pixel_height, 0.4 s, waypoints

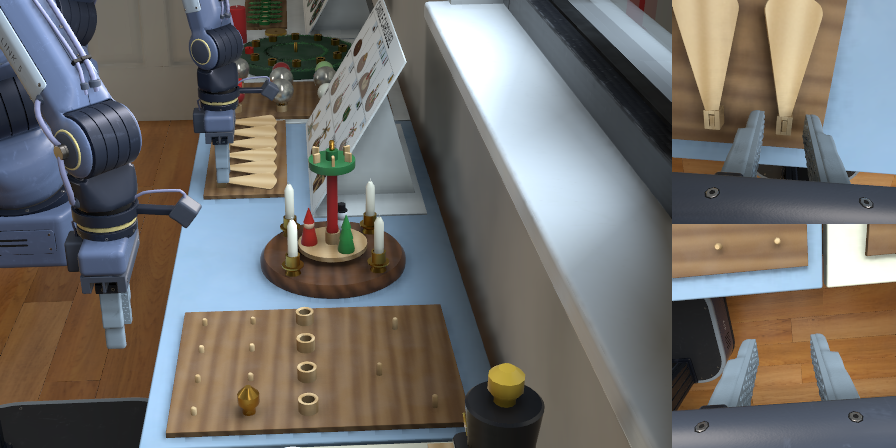R -248 608 978, 0 100 0, 5 0 -100, 40. L -201 705 1635, 0 100 0, 6 0 -100, 30. Base. Camera 743, 0 44 90, 100 1 0

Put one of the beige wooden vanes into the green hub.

R118324134 L223177024500500499500 B500500500
